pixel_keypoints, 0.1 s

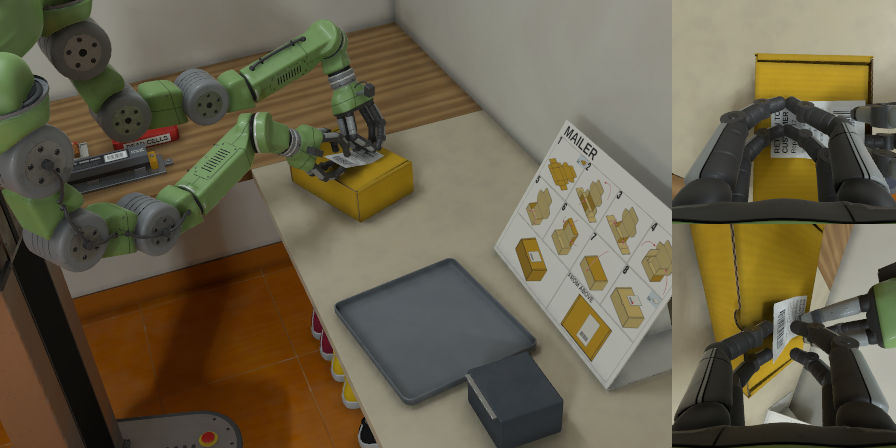R 4 -145 1926, 64 13 76, 32 -94 -11, 18, tips 18 -19 147, 18 15 146, -18 14 146, -18 -21 146. L 78 -173 1970, 39 89 22, -76 45 -47, 0, tips 19 8 146, 18 -5 146, -18 -6 145, -18 7 145. Base. Camera 1134, -10 -80 -59

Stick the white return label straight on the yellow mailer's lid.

R464382499498408499502391500t500507498i500491497m500492497r500510497 L513313502528391501538384503t500498499i500504499m500502499r500497499 B500500500
